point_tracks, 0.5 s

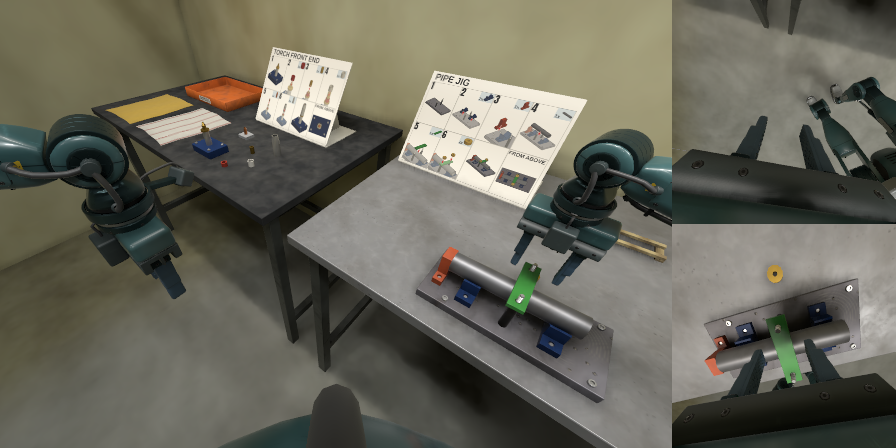R 348 74 503, 1 75 67, 73 44 -51, 56. L -254 82 437, 0 75 66, 76 43 -48, 46. Base. Head 0 41. Camera 1335, 0 -75 -66
0: (573.5, 212.0, 0.423)
1: (513.6, 254.7, 0.522)
2: (561.3, 277.4, 0.484)
10: (128.4, 216.6, 0.358)
11: (176.6, 289.8, 0.421)
12: (155.4, 266.9, 0.453)
base: (0.000, 0.000, 0.000)
head: (0.001, 0.722)

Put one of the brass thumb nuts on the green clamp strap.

0: (582.3, 199.4, 0.490)
1: (529.8, 237.8, 0.593)
2: (569.4, 260.9, 0.545)
10: (128.8, 216.5, 0.358)
11: (176.9, 289.7, 0.421)
12: (155.7, 266.8, 0.453)
